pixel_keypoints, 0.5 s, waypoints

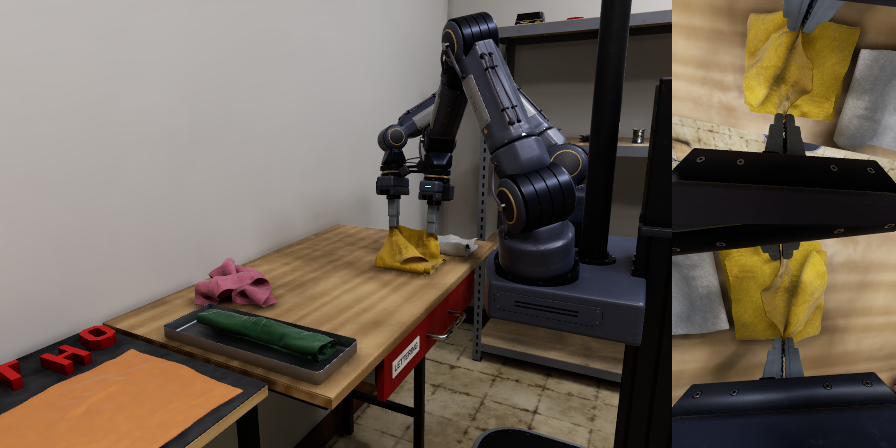R 156 -5 1339, 2 100 2, -51 3 -86, 2. L 246 13 1280, -7 99 7, 51 -3 86, 2. Base. Camera 1219, -3 -97 -24

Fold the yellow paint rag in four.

R562447536563512533560511529 L603453535600520532596520527 B500500500
